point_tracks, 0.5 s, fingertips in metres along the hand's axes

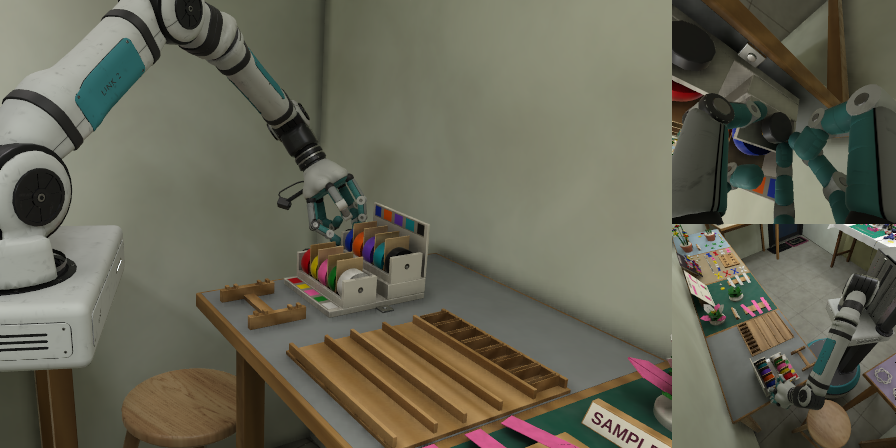R 35 9 1296, 52 85 -5, 81 -47 35, 27, tips 0 -41 147, 26 -8 109, 10 7 147, -7 10 147, -26 -9 108. Base. Camera 448, 4 -96 -28
0: (321.1, 176.2, 1.302)
1: (342.8, 233.3, 1.288)
2: (361.9, 222.0, 1.304)
3 thumb: (0.000, -0.041, 0.147)
4 index: (0.026, -0.008, 0.109)
5 middle: (0.010, 0.007, 0.147)
6 ring: (-0.007, 0.010, 0.147)
7 little: (-0.026, -0.009, 0.108)
base: (0.000, 0.000, 0.000)

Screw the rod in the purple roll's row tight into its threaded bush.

0: (335.3, 175.8, 1.312)
1: (343.8, 235.0, 1.287)
2: (364.4, 229.3, 1.310)
3 thumb: (0.000, -0.042, 0.147)
5 middle: (0.006, 0.011, 0.146)
